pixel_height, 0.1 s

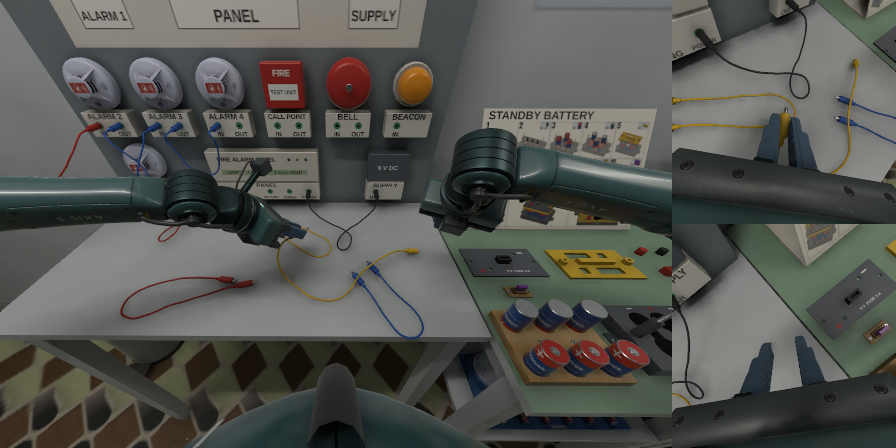R 220 293 346, 26 84 48, 88 0 -47, 28. L -81 323 363, 55 70 46, 64 0 -77, 11. Base. Head 0 40. Camera 413, 0 64 77, 100 0 0

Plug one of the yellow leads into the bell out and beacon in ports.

R419224112497521502500 L285234066499499501489 B500500500
